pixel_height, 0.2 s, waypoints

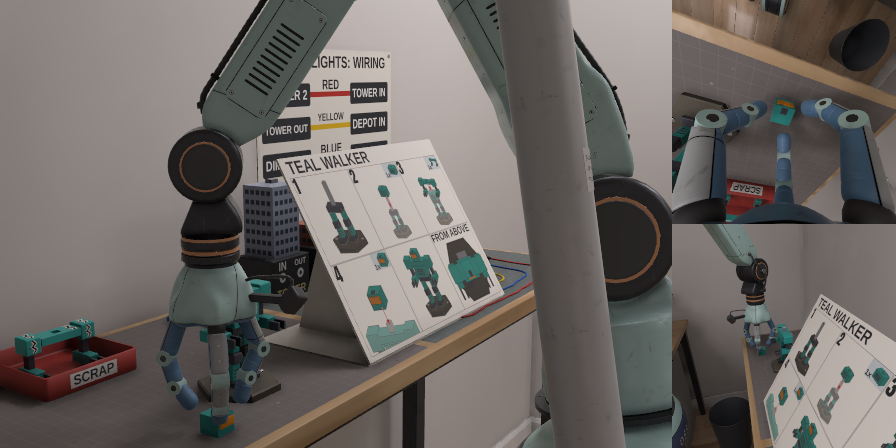R -130 333 818, 0 100 0, -73 0 -68, 45, tips 0 -30 146, 27 15 147, -27 15 146. Base. Camera 370, 0 17 98, 100 1 0

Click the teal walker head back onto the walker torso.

R216408026500500500499i500500500m500500500
